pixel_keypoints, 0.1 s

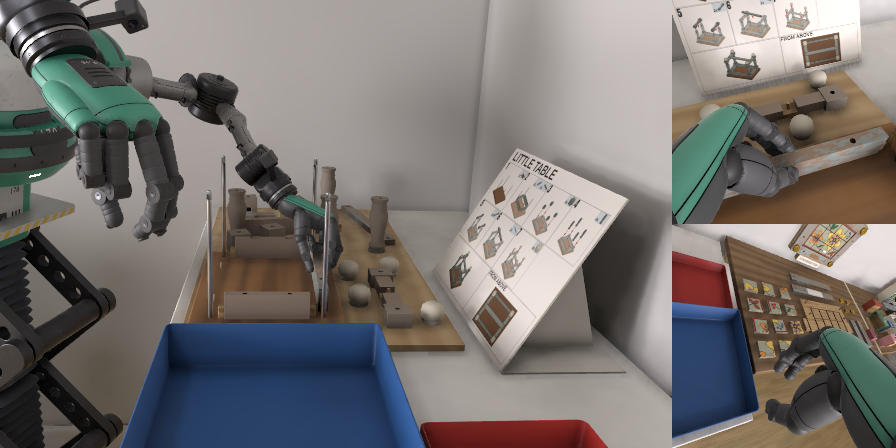R -174 -6 555, -2 96 27, 83 16 -53, 31, tips 15 24 124, 24 70 125, 6 70 126, -10 40 66, -21 39 59. L -33 72 1165, 5 96 -26, -99 2 -13, 11, tips 14 -35 126, 22 -61 128, 4 -61 127, -10 -40 66, -22 -39 60. Base. Camera 459, 4 -96 -27

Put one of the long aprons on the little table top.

R286273500276481502318496498t500500500i500500500m500500500r500500500l500500500 L478463499475559500487558499t499500499i500501500m500501500r500500500l500500500 B500500500
